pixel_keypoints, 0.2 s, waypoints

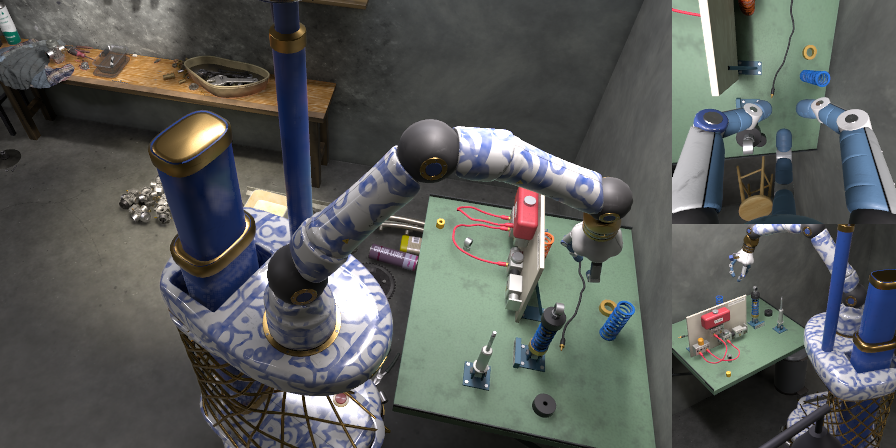R 512 77 1195, 25 47 85, 77 44 -46, 30, tips 0 -23 146, 20 11 147, -20 11 146. Base. Camera 1923, 0 -64 -77

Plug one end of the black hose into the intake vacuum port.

R776520514747561507769574514i500500500m500500500 B500500500
